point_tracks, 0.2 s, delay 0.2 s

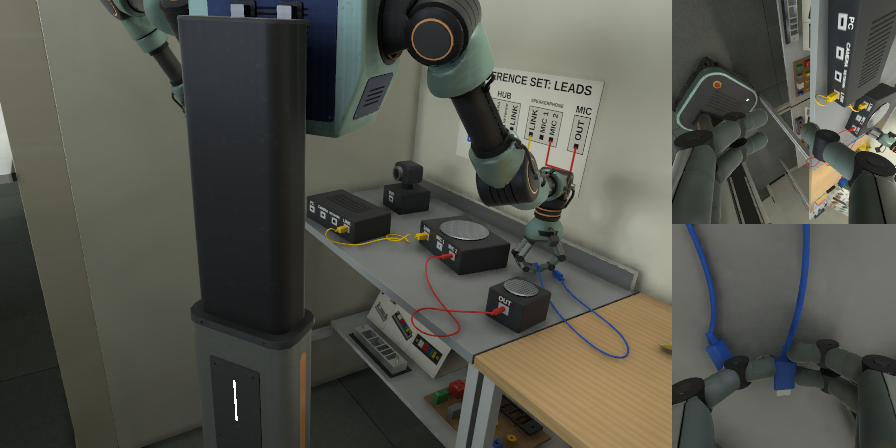R 506 120 1277, -3 92 39, -100 -4 1, 9, tips 0 -14 128, 12 10 129, -12 14 130. L -244 -131 1402, 54 82 20, 83 -56 4, 30, tips 0 24 146, 12 -23 147, -12 -23 147. Base. Camera 608, 3 -92 -39
0: (543.6, 226.7, 1.231)
1: (540.3, 270.4, 1.277)
2: (528.7, 269.9, 1.277)
3: (0.000, -0.014, 0.128)
4: (0.012, 0.010, 0.129)
5: (-0.012, 0.014, 0.130)
10: (222.0, 139.3, 1.378)
11: (254.7, 171.0, 1.403)
12: (239.8, 180.8, 1.401)
13: (0.000, 0.024, 0.146)
14: (0.012, -0.023, 0.147)
15: (-0.012, -0.023, 0.147)
base: (0.000, 0.000, 0.000)

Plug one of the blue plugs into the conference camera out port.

0: (544.8, 222.5, 1.226)
1: (539.5, 266.5, 1.272)
2: (531.6, 266.1, 1.273)
3: (0.000, -0.002, 0.121)
4: (0.012, 0.000, 0.124)
5: (-0.012, 0.003, 0.124)
10: (222.0, 139.2, 1.378)
11: (254.7, 170.8, 1.403)
12: (239.6, 180.9, 1.401)
